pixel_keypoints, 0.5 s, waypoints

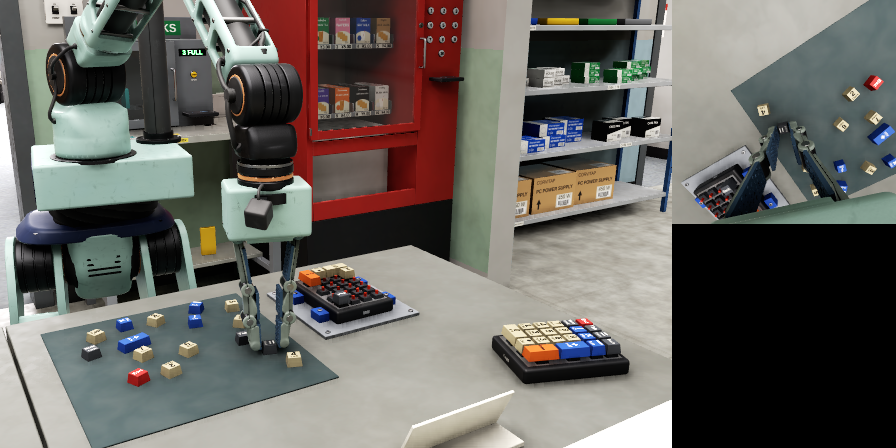R -82 127 831, -1 96 27, -96 6 -26, 20. Camera 385, 0 -96 -28

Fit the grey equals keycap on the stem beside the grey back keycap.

R430502497444643496420647499
